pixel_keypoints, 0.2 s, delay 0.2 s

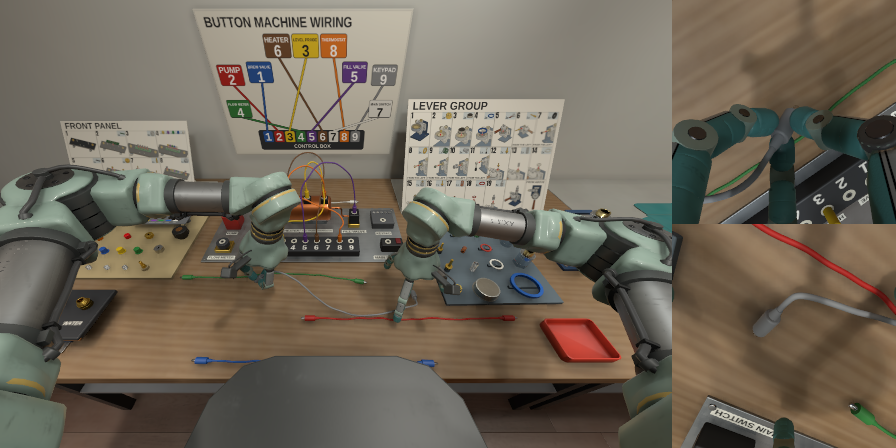R 178 156 578, 5 74 68, -100 3 4, 142, tips 0 -82 147, 72 41 147, -71 41 146. L -176 123 550, -30 70 65, -96 -22 -20, 9, tips 0 13 144, 10 -7 145, -10 -7 145. Base. Head 0 42. Camera 548, 0 -73 -68

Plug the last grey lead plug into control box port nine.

R579544494t500500500i499499500m500500500 L429528500419576502428578499t499497499i484504491m517504491 B500500500
